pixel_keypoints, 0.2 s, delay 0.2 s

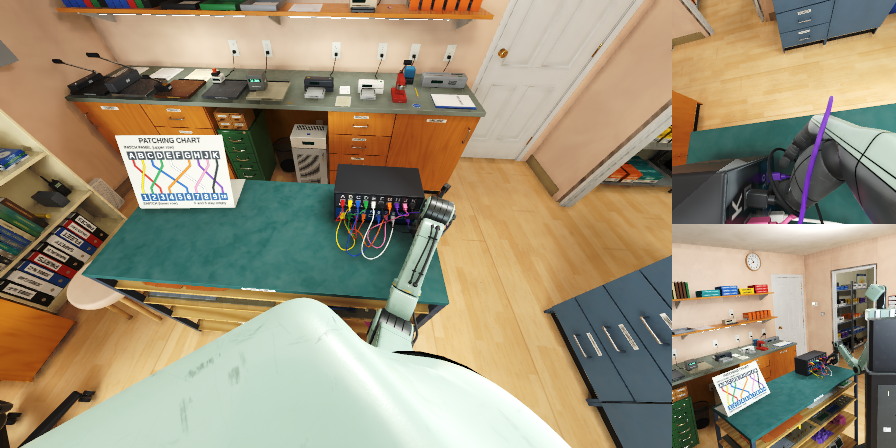R 294 -10 864, -32 -19 93, 65 67 36, 12, tips 21 34 149, 21 77 150, 8 52 90, -13 49 80. Base. Head 59 52. Camera 1606, 0 -62 -79

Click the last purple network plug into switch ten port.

R599504466575493477579498471t499507498i501493498m500499498r500499498
